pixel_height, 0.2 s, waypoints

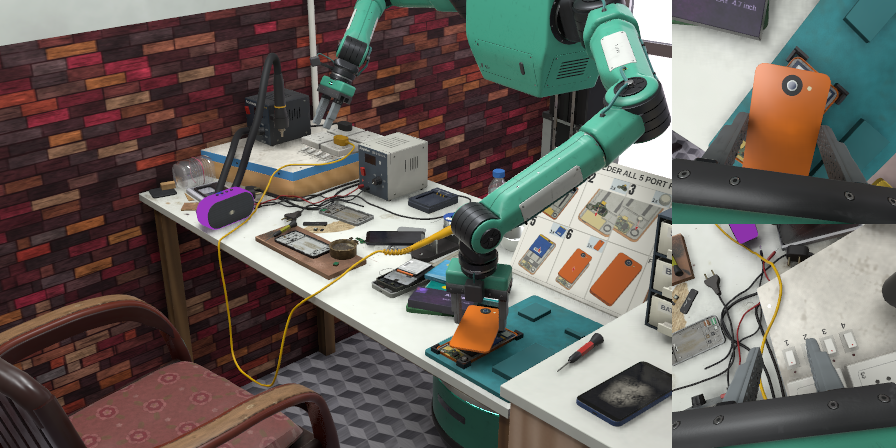R -64 684 2251, -43 86 -26, -51 1 86, 45. L 236 810 1375, 8 98 18, 93 -1 -37, 72. Base. Camera 872, -2 40 92, 100 4 0

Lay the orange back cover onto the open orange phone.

R322121188500500500500 L477318060500518500494 B500500500
